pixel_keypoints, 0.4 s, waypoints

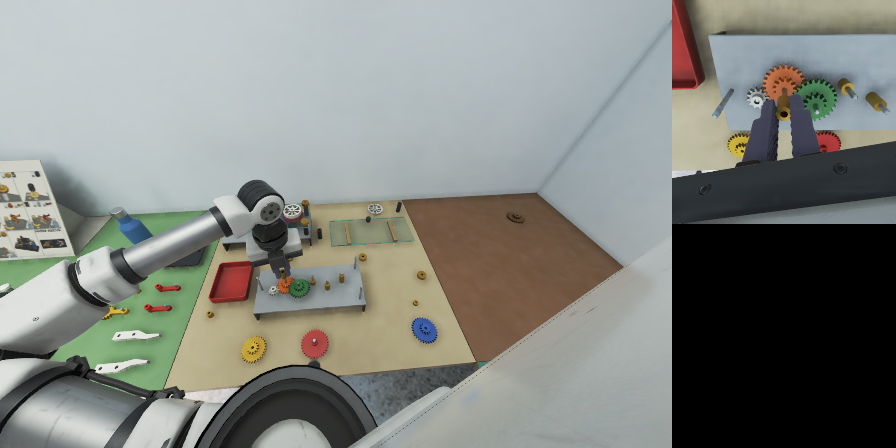R -133 119 560, 0 71 71, 95 -22 21, 13. Base. Camera 593, 0 -71 -71

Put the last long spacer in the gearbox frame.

R437526509443573510451570505 B500500500
